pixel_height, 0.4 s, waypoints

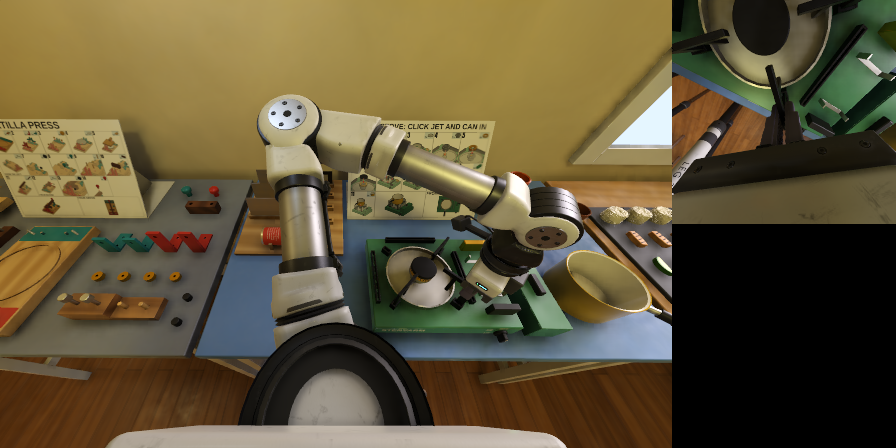R 273 442 192, 1 100 0, 71 -1 70, 6. Base. Head 0 50. Camera 567, 0 77 64, 100 0 0

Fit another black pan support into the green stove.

R466290120500499500494 B500500500
